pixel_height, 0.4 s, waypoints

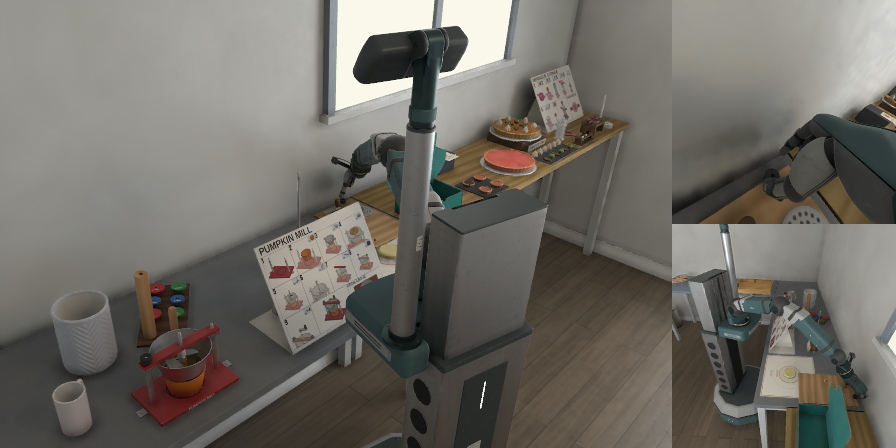R 48 982 2018, -35 93 9, 24 0 97, 25, tips 15 19 124, 16 74 126, 6 44 74. Base. Camera 1039, 1 48 87, 100 -2 0

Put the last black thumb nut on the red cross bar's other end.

R342198024500500500500t500499500i500501500m500500499 B500500500
